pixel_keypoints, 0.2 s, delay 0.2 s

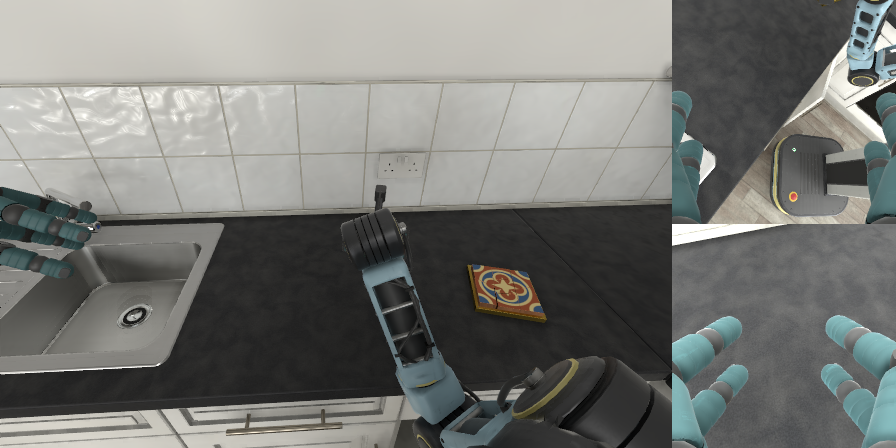R 80 34 608, 15 6 99, 98 12 -15, 52, tips 19 -34 131, 19 34 131, -19 34 131, -19 -34 131. L -298 16 341, 72 35 60, 59 14 -80, 112, tips 19 66 131, 19 -66 131, -19 -66 131, -19 66 131. Base. Camera 520, 0 -82 -58

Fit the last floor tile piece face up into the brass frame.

R535519489516517496563527483t500488500i500511500m500511500r500488500 L106455499229538499243507499 B500500500
